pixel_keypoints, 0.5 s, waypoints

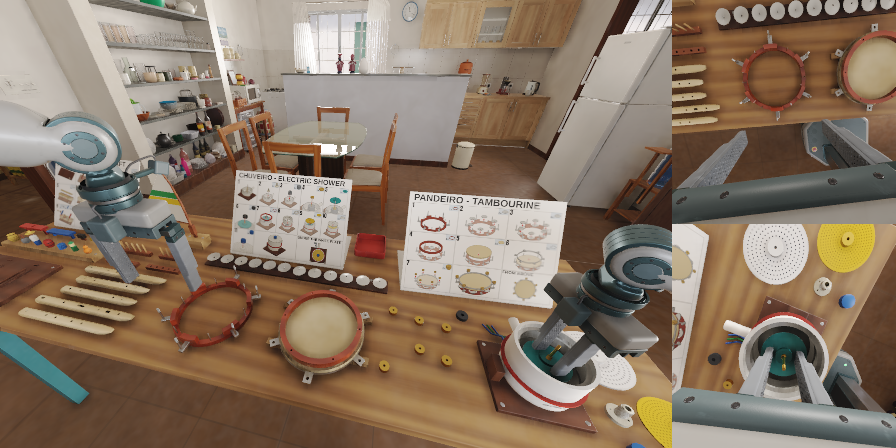R 419 259 473, 0 83 55, 3 55 -83, 38. L -337 106 467, 0 83 55, 99 8 -13, 128. Base. Camera 582, 0 -83 -55

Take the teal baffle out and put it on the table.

R748637495709687463716701530 L297503501 B500500500
